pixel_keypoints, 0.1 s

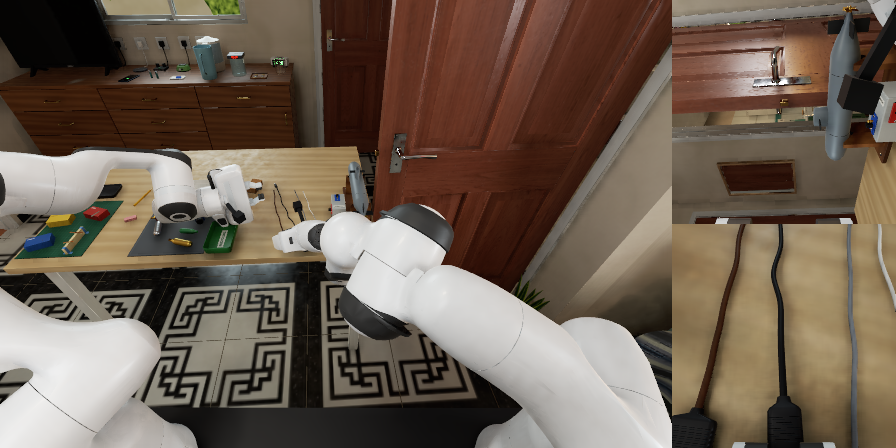R -119 34 1032, -30 1 95, 92 -25 30, 14. L -233 -96 921, 96 -21 20, 1 70 72, 28. Camera 742, 0 -75 -66

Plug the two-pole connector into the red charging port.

R474499481460505481467503479 L383465507425460503421443503
